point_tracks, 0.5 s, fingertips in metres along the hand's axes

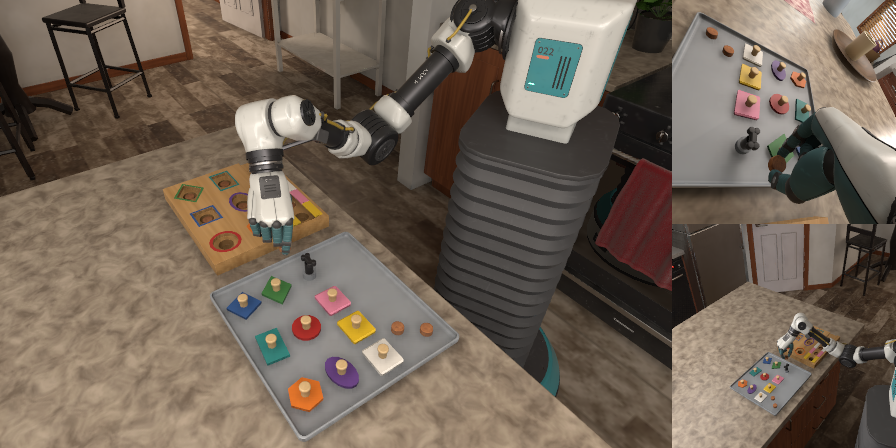R -96 37 875, 1 77 64, 18 63 -76, 8, tips 15 30 124, 16 60 125, 7 45 63, -10 43 56, -22 42 51. Base. Camera 662, -1 -77 -64
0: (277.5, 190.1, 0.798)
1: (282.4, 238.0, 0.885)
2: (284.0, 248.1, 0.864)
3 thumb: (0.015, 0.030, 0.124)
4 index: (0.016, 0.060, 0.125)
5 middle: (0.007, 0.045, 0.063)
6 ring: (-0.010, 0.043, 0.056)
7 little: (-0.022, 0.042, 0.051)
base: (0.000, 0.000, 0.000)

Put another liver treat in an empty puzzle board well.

0: (220.6, 178.5, 0.842)
1: (231.3, 226.5, 0.926)
2: (230.1, 233.2, 0.911)
3 thumb: (0.016, 0.041, 0.121)
4 index: (0.017, 0.050, 0.122)
6 ring: (-0.010, 0.044, 0.055)
7 little: (-0.021, 0.042, 0.051)
